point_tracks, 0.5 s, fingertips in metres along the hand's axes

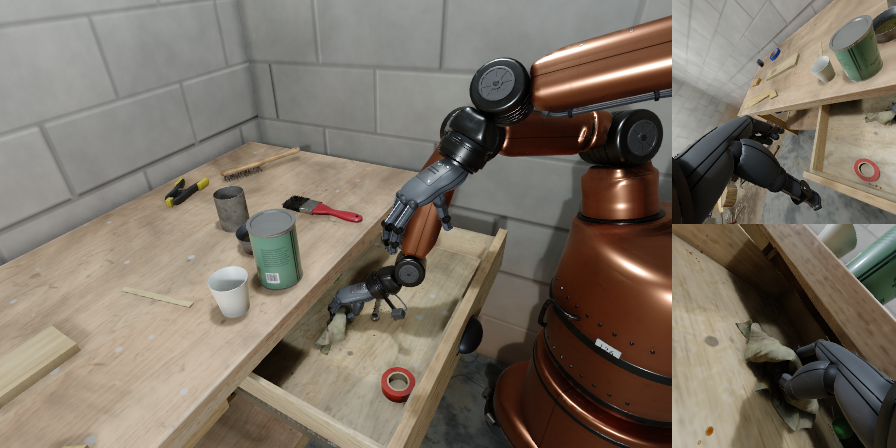R 18 230 955, -21 82 53, -97 -22 -5, 0, tips 18 46 99, 19 59 105, 4 54 106, -10 51 103. L 120 13 591, 7 84 53, 94 -23 24, 81, tips 13 10 103, 18 -89 104, 3 -89 105, -11 -90 102. Camera 718, -7 -84 -53
0: (354.3, 282.5, 0.891)
1: (346.6, 320.7, 0.956)
2: (338.4, 318.9, 0.955)
3 thumb: (0.018, 0.046, 0.099)
4 index: (0.019, 0.059, 0.105)
5 middle: (0.004, 0.054, 0.106)
6 ring: (-0.010, 0.051, 0.103)
10: (420.2, 155.6, 0.527)
11: (446.8, 223.7, 0.602)
12: (385.6, 239.8, 0.579)
13 thumb: (0.013, 0.010, 0.103)
14 index: (0.018, -0.089, 0.104)
15 middle: (0.003, -0.089, 0.105)
16 ring: (-0.011, -0.090, 0.102)

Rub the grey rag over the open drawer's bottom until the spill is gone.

0: (350.5, 287.2, 0.883)
1: (343.0, 325.5, 0.947)
2: (334.7, 323.9, 0.946)
3 thumb: (0.017, 0.065, 0.085)
4 index: (0.017, 0.037, 0.097)
5 middle: (0.004, 0.041, 0.100)
10: (419.9, 155.8, 0.527)
11: (446.7, 223.9, 0.602)
12: (385.4, 240.0, 0.579)
